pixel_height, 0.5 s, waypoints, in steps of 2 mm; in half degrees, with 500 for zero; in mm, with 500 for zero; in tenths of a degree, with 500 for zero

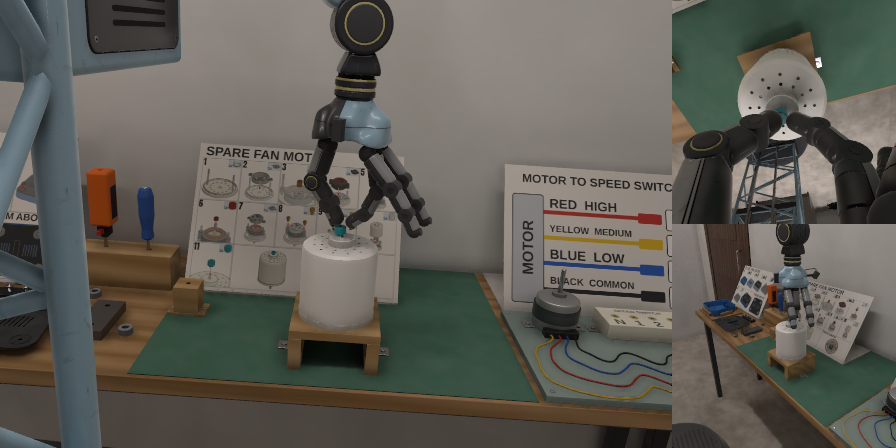R 31 266 852, -1 100 -1, 93 1 -36, 3, tips 0 -14 175, 30 117 164, 0 12 177, -30 116 164. Base. Camera 1285, 2 32 95, 100 -6 0

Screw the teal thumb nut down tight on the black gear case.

R344211511500500500521t500490501i500508493m500510501r500510492 B500500500
